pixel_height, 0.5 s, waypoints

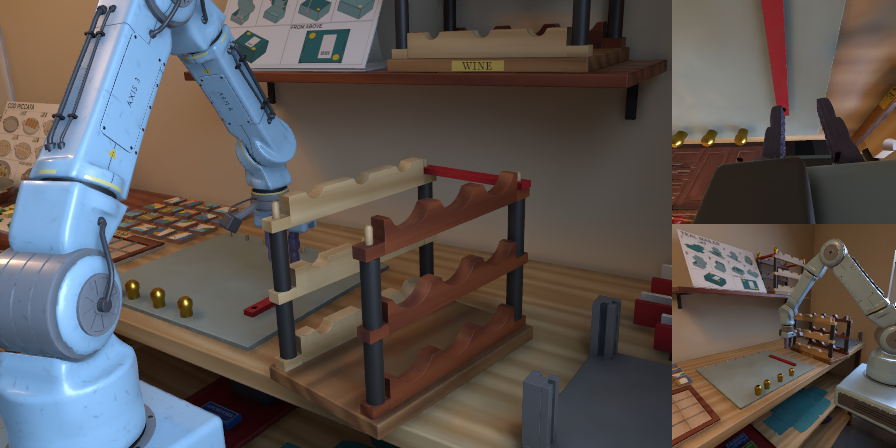R -128 393 1083, 0 100 1, 87 1 -49, 33. Camera 492, -2 30 95, 100 6 0

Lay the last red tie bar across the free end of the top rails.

R265281045499517500500
